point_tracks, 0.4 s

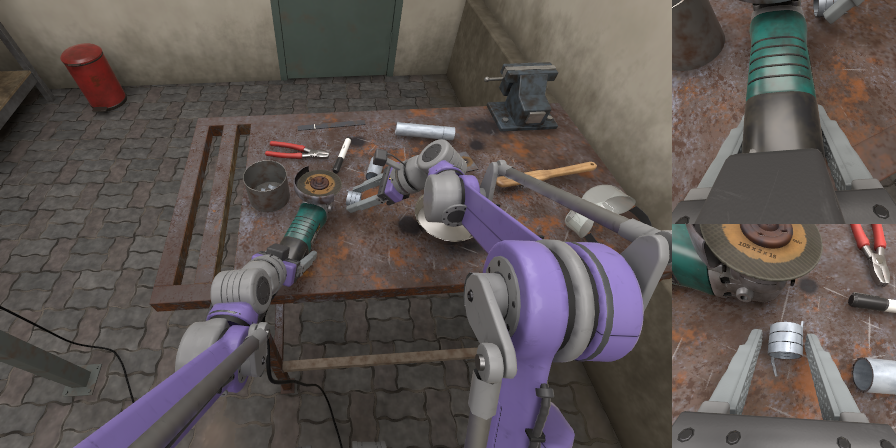R 46 -60 841, -65 22 72, 28 -82 50, 46. L -83 60 759, 24 -18 95, 95 24 -20, 59. Camera 665, 0 -59 -80
0: (393.1, 182.3, 0.754)
1: (350.8, 208.8, 0.825)
2: (357.7, 187.2, 0.858)
10: (273.5, 267.6, 0.645)
11: (313.6, 255.7, 0.752)
12: (279.6, 246.5, 0.767)

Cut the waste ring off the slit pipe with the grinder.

0: (393.3, 182.3, 0.753)
1: (350.9, 208.8, 0.824)
2: (357.8, 187.1, 0.857)
10: (272.3, 268.7, 0.641)
11: (311.4, 255.0, 0.748)
12: (281.1, 246.9, 0.762)
